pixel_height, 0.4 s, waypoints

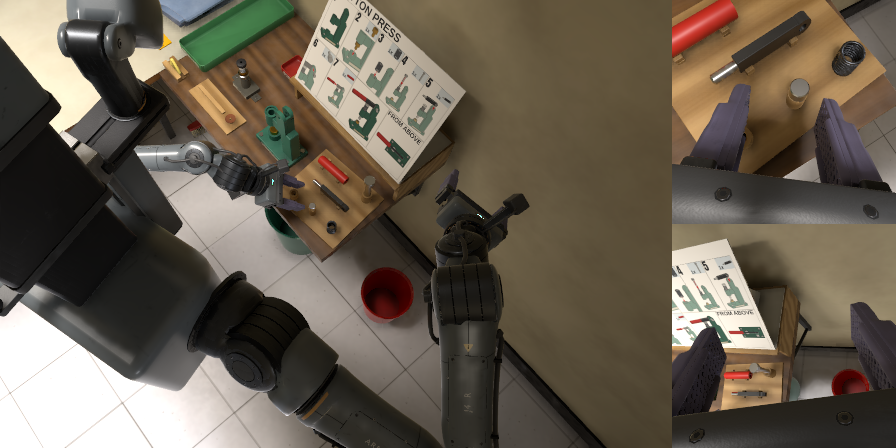R 261 823 373, 32 59 74, 80 26 -55, 94. L -65 1215 550, 68 73 7, 2 8 -100, 50. Base. Camera 1310, 2 93 36, 100 -3 0

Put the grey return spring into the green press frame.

R474196488500500500500 L324218081493521527500 B500500500
